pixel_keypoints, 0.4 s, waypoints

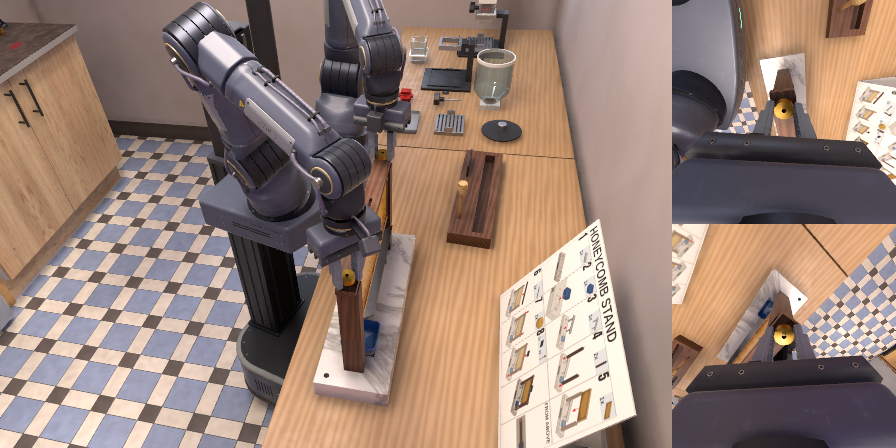R 19 89 895, 6 75 66, -86 37 -35, 27. L 101 -156 1158, 7 75 66, 90 24 -37, 27. Base. Camera 981, -6 -75 -66

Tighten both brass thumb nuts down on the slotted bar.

R507498501521571496499581505 L545318500552396499538388500 B500500500
